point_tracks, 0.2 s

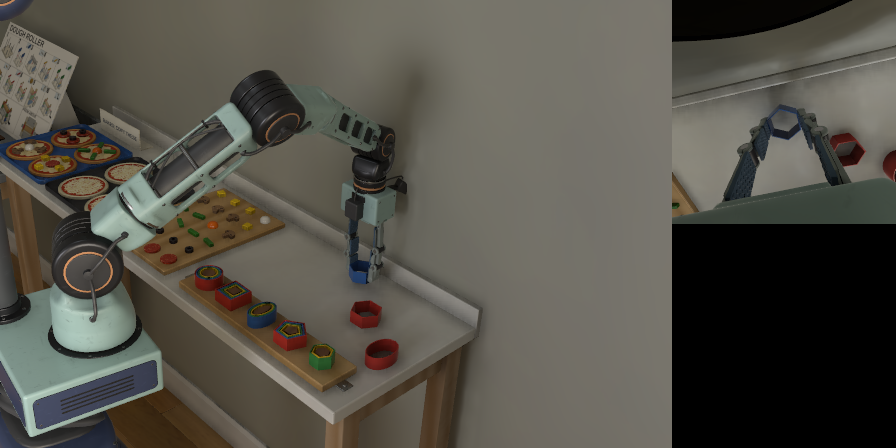R 56 85 1772, -5 87 49, 72 37 -58, 47. Base. Camera 968, 5 -88 -48
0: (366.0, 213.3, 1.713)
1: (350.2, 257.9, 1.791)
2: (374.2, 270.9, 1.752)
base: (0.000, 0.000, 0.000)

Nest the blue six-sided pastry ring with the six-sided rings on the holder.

0: (365.0, 205.4, 1.689)
1: (349.8, 251.6, 1.765)
2: (372.8, 263.1, 1.731)
